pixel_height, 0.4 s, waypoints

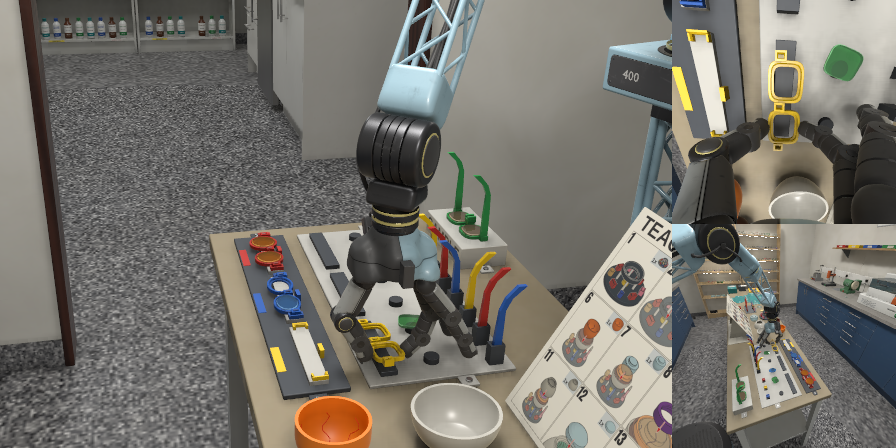R 86 597 938, 0 100 0, 97 0 25, 37, tips 0 -31 175, 30 102 173, 0 29 178, -30 106 171. Base. Camera 630, 1 41 91, 100 -3 0

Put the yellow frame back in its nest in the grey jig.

R376311080502549500486t500518494i500497502m500473490r500493504 B500500500
